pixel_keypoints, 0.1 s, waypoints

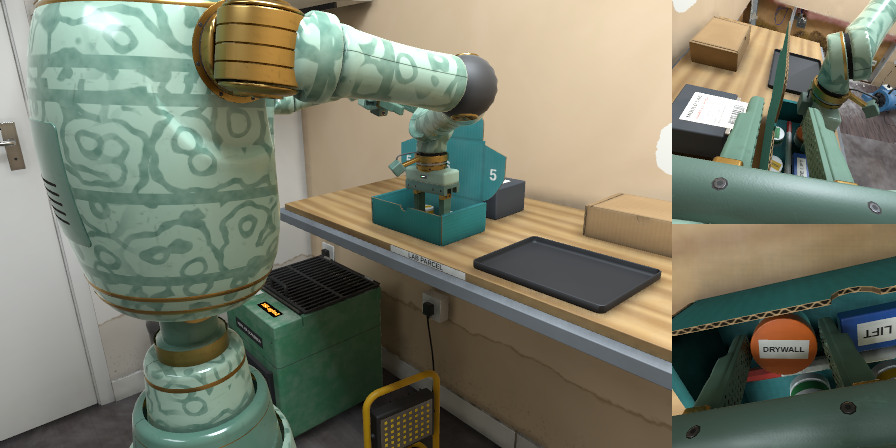R 207 -2 1091, 6 95 30, -60 -20 78, 57. L 168 -277 1216, 56 47 -68, -82 20 -54, 34. Base. Camera 396, -5 -95 -31

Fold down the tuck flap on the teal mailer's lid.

R594406495608493496581482496 L538305500560329500577326500 B500499500
